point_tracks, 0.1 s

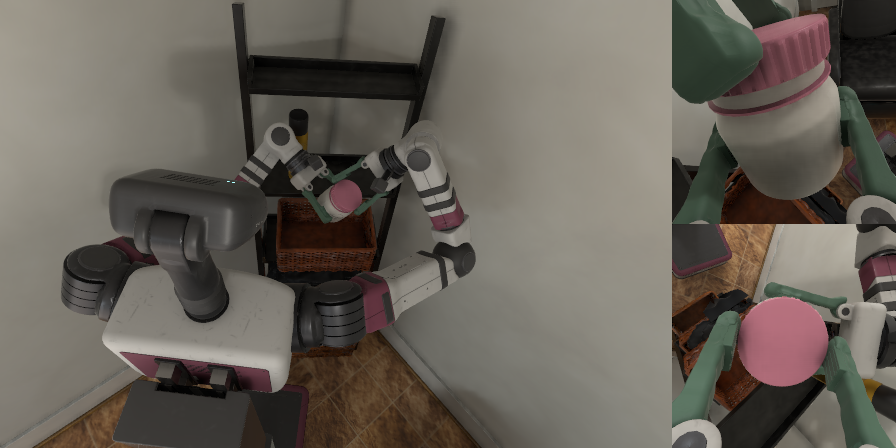R 32 -70 886, -67 44 59, -58 -81 -5, 73. L 3 -46 946, 65 74 17, -57 63 -52, 80. Camera 2012, 10 -58 -81
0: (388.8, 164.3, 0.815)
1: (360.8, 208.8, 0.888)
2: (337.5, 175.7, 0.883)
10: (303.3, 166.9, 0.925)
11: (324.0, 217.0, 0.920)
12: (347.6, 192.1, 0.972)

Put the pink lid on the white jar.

0: (387.6, 164.9, 0.817)
1: (358.0, 207.3, 0.888)
2: (337.9, 179.0, 0.885)
10: (303.1, 167.0, 0.924)
11: (325.5, 215.4, 0.922)
12: (345.8, 194.0, 0.966)
